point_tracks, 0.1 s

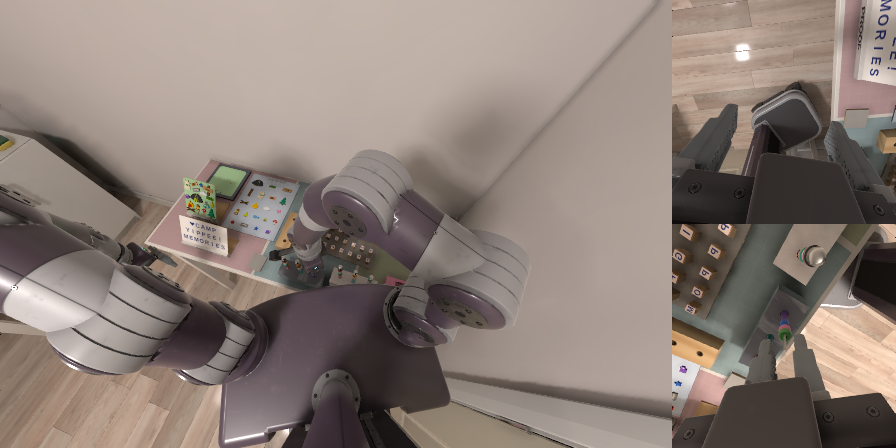R -74 128 726, -1 49 87, 40 80 -44, 22. L -488 145 628, -1 49 87, 56 -72 41, 94. Base. Camera 853, 0 -49 -87
0: (307.7, 249.4, 0.621)
1: (308.8, 258.5, 0.735)
2: (313.6, 270.3, 0.716)
10: (117.9, 261.3, 0.523)
11: (171.6, 260.1, 0.652)
12: (134.4, 294.8, 0.605)
base: (0.000, 0.000, 0.000)

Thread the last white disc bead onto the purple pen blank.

0: (311.8, 237.9, 0.604)
1: (313.3, 248.8, 0.718)
2: (318.4, 260.6, 0.700)
10: (117.8, 261.5, 0.523)
11: (171.6, 260.3, 0.651)
12: (134.4, 295.0, 0.604)
